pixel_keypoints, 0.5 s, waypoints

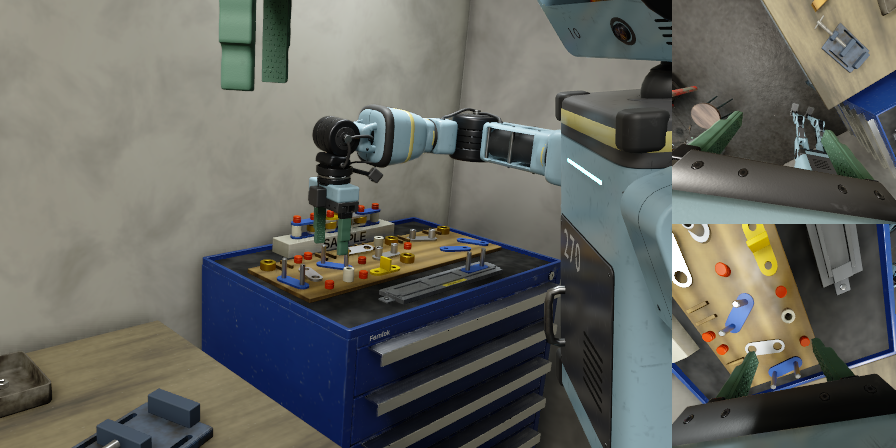R -10 36 1291, -5 96 26, 53 25 -81, 75. L -56 -113 484, -5 96 26, 11 -25 96, 110. Base. Camera 1418, 6 -96 -26

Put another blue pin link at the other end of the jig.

R460443482441526477475543489 L427084500440265500400272500 B500500500
